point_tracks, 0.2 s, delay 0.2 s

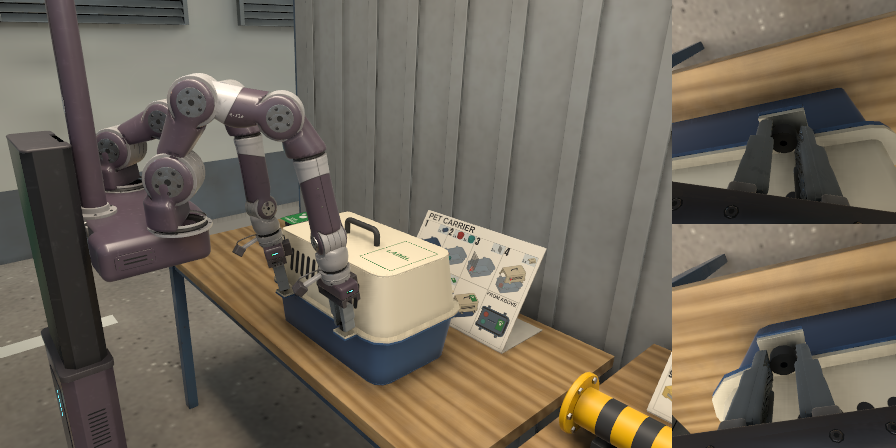R 19 226 1185, 15 88 45, -59 -28 76, 24. L -143 158 1379, 21 91 37, -21 -32 92, 23. Base. Camera 780, 0 -94 -33
0: (335.2, 277.5, 1.131)
1: (349.0, 324.7, 1.168)
2: (337.6, 316.7, 1.201)
10: (270.6, 242.0, 1.335)
11: (281.2, 278.2, 1.399)
12: (283.1, 285.2, 1.359)
base: (0.000, 0.000, 0.000)

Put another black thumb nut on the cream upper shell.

0: (336.8, 277.7, 1.133)
1: (349.2, 323.8, 1.175)
2: (339.8, 317.2, 1.202)
10: (270.6, 242.7, 1.336)
11: (281.0, 279.7, 1.396)
12: (282.5, 285.1, 1.365)
